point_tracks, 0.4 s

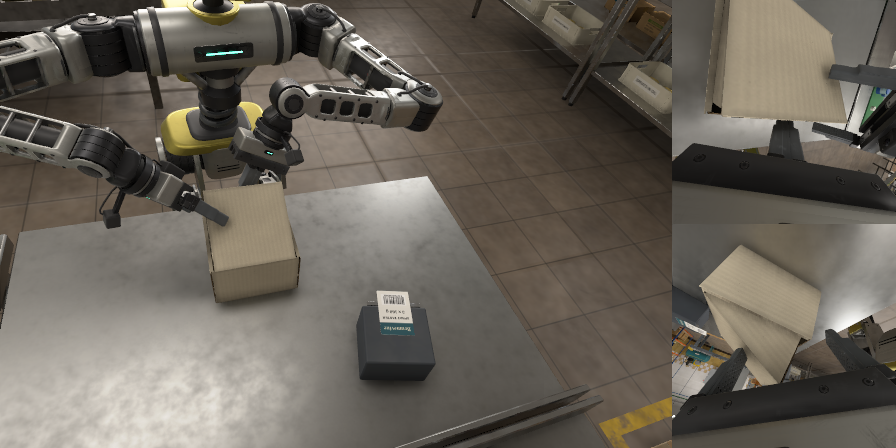R -250 -22 801, 53 41 74, -73 -22 64, 110. L -186 -59 840, -48 80 34, -77 -20 -61, 0. Base. Camera 745, 12 -66 -75
0: (147.3, 180.3, 0.712)
1: (221.4, 218.5, 0.759)
2: (184.4, 204.4, 0.843)
10: (267.0, 139.9, 0.799)
11: (236.3, 191.6, 0.834)
12: (245.4, 194.1, 0.847)
base: (0.000, 0.000, 0.000)

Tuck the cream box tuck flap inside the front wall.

0: (147.6, 180.4, 0.717)
1: (221.2, 218.3, 0.765)
2: (184.3, 204.3, 0.848)
10: (267.0, 139.5, 0.800)
11: (236.3, 191.2, 0.835)
12: (245.4, 193.7, 0.847)
